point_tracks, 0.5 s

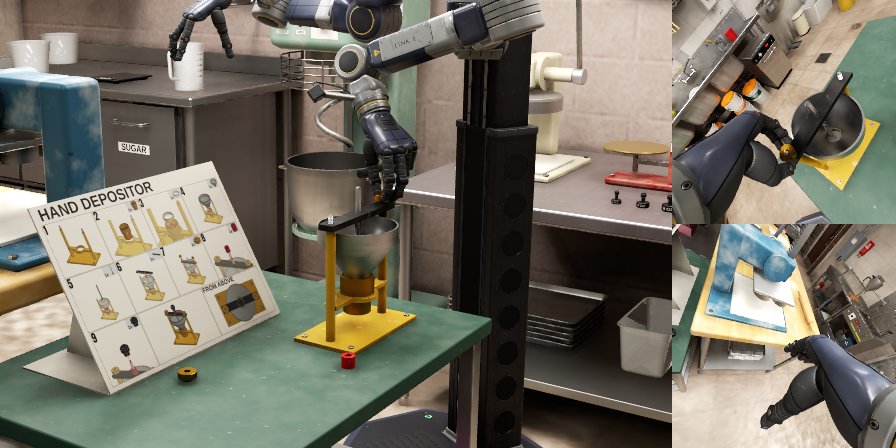R -283 -365 2205, 0 97 26, -89 11 -44, 96, tips 15 -12 123, 21 106 124, 4 106 125, -13 107 122, -28 104 102. L 82 -54 1784, 0 96 26, -50 -23 83, 22, tips 15 -29 124, 24 -66 125, 6 -65 125, -10 -41 58, -21 -40 52. Base. Camera 1419, 0 -97 -26
0: (201.5, -4.1, 2.174)
1: (228.5, 52.0, 2.230)
2: (177.2, 54.2, 2.180)
3: (0.015, -0.012, 0.123)
4: (0.021, 0.106, 0.124)
5: (0.004, 0.106, 0.125)
6: (-0.013, 0.107, 0.122)
7: (-0.028, 0.104, 0.102)
10: (383.4, 123.4, 1.753)
11: (375.9, 189.3, 1.802)
12: (388.9, 194.2, 1.767)
13: (0.015, -0.029, 0.124)
14: (0.024, -0.066, 0.125)
15: (0.006, -0.065, 0.125)
16: (-0.010, -0.041, 0.058)
17: (-0.021, -0.040, 0.052)
base: (0.000, 0.000, 0.000)

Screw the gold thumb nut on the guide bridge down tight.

0: (201.6, -4.2, 2.173)
1: (228.6, 51.9, 2.229)
2: (177.3, 54.1, 2.179)
10: (383.5, 123.6, 1.751)
11: (384.9, 190.2, 1.795)
12: (379.5, 193.6, 1.772)
13: (0.017, -0.045, 0.119)
14: (0.023, -0.060, 0.123)
15: (0.006, -0.061, 0.123)
16: (-0.010, -0.043, 0.056)
17: (-0.021, -0.042, 0.051)
